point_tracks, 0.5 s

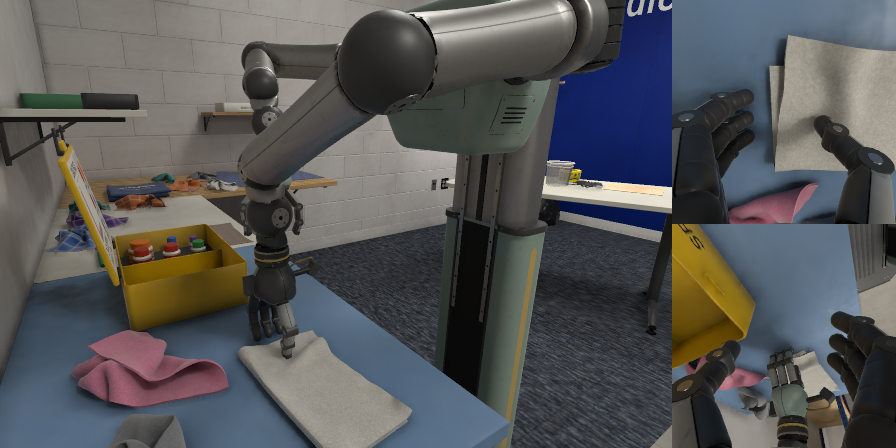R -143 9 856, 2 100 7, 99 -3 15, 89, tips 0 -54 145, 23 53 147, 0 53 147, -23 53 147. L -107 209 692, 1 97 26, 55 21 -81, 60, tips 0 39 145, 23 -37 147, 0 -38 147, -23 -38 147. Base. Camera 412, 1 -96 -28
0: (269.5, 173.2, 0.848)
1: (246.6, 227.7, 0.847)
2: (295.6, 225.9, 0.864)
3: (0.000, -0.054, 0.145)
4: (0.023, 0.053, 0.147)
5: (0.000, 0.053, 0.147)
6: (-0.023, 0.053, 0.147)
10: (272.4, 276.3, 0.661)
11: (285.8, 347.9, 0.660)
12: (267.3, 328.1, 0.724)
13: (0.000, 0.039, 0.145)
14: (0.023, -0.037, 0.147)
15: (0.000, -0.038, 0.147)
16: (-0.023, -0.038, 0.147)
base: (0.000, 0.000, 0.000)

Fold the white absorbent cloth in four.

0: (269.4, 173.3, 0.848)
1: (246.4, 227.7, 0.847)
2: (295.7, 226.0, 0.864)
6: (-0.023, 0.053, 0.146)
10: (272.6, 277.6, 0.662)
11: (283.9, 346.9, 0.667)
12: (269.1, 330.9, 0.719)
13: (0.000, 0.032, 0.145)
14: (0.023, -0.028, 0.147)
15: (0.000, -0.029, 0.147)
16: (-0.023, -0.028, 0.147)
